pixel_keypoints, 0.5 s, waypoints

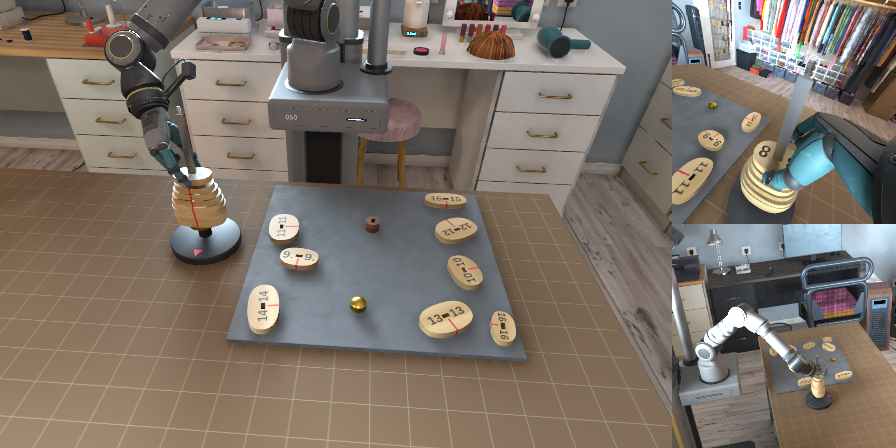R -244 -87 745, 49 70 52, -6 62 -79, 26, tips 12 13 105, 12 65 105, 5 38 53. Base. Camera 549, 1 -79 -62

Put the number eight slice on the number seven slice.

R281209383345308402332331382t500491500i500509500m500498506 B500499500
